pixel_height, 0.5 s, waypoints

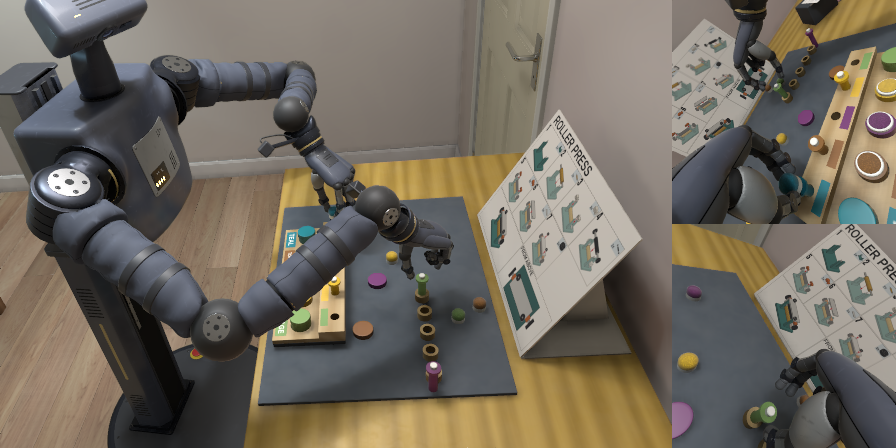R 101 755 825, 0 100 0, 86 0 51, 42, tips 15 18 124, 24 75 126, 6 75 125, -10 40 66, -21 39 60. L -69 742 1012, 0 100 0, -78 0 63, 17, tips 15 -30 124, 24 -62 125, 7 -63 125, -10 -42 56, -22 -42 51. Base. Camera 848, -5 61 79, 100 9 0

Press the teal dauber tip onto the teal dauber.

R422268088500500499493t501508499i499495499m500496500r500500500l499501499 L333209105500500500485t503471488i498515495m499514494r500499500l501501501 B500500500
